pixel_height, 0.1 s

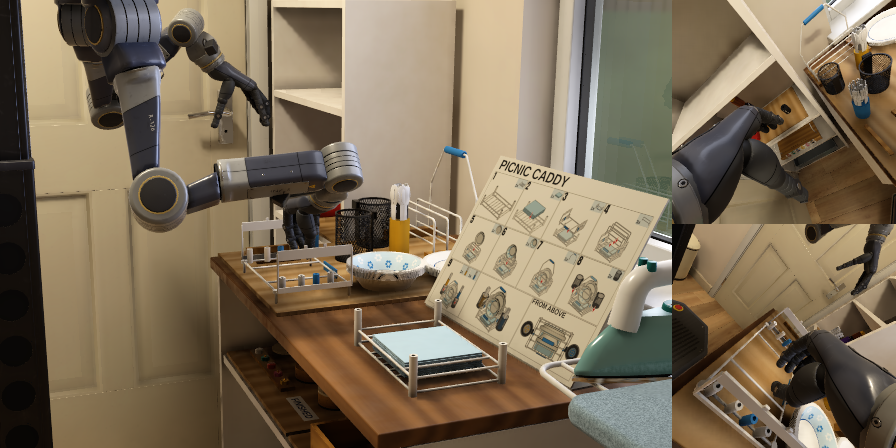R -61 436 1665, 1 96 28, -53 -24 81, 21, tips 15 29 124, 21 65 126, 4 65 125, -12 66 122, -28 67 109. L -212 256 2082, 0 100 0, -93 0 -38, 96, tips 15 12 123, 21 -106 124, 4 -106 125, -13 -107 122, -28 -104 102. Base. Camera 530, 0 23 97, 100 0 0

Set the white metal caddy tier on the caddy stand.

R301258070501497501501t500500500i500500500m500500501r500499500l500500500 L239121273500500500500 B500500500
